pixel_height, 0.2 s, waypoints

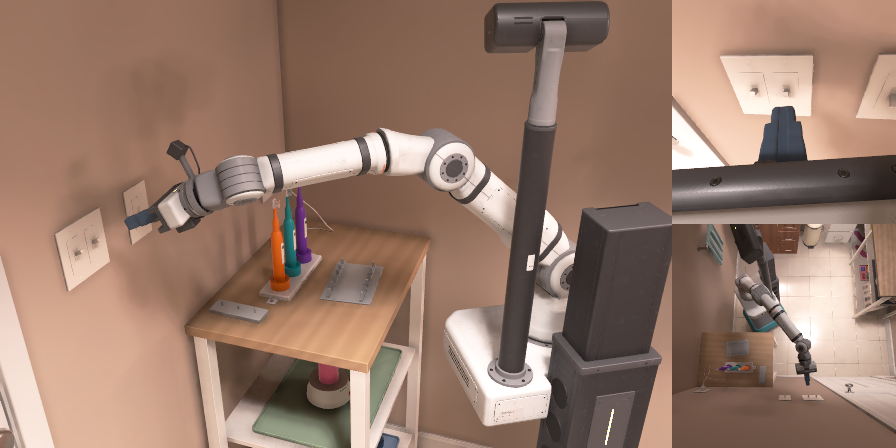R -367 492 1029, -90 40 17, 19 1 98, 0. Base. Camera 884, -1 44 90, 100 2 0

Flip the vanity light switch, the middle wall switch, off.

R129222389502502507501 B500500500
